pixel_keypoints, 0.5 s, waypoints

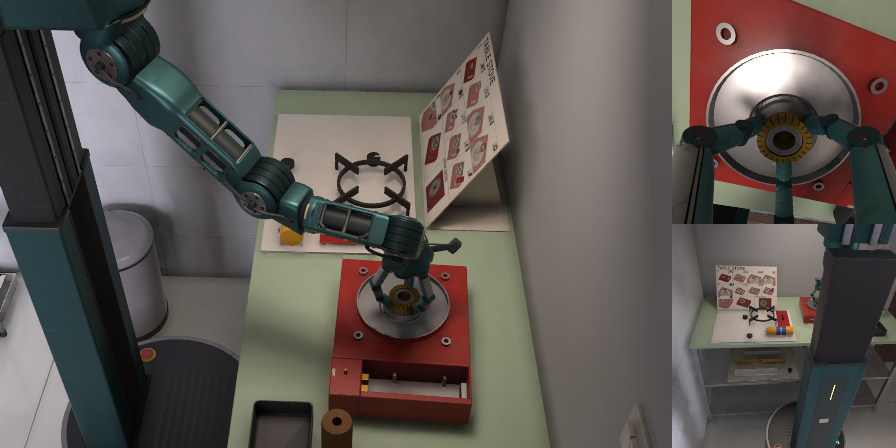R 134 140 1664, 0 71 70, -30 67 -68, 52, tips 0 -34 152, 30 17 152, -30 18 152. Base. Camera 1370, 1 -71 -70

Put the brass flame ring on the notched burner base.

R572537496572578498562623494t500496500i503502500m496502500 B500500500
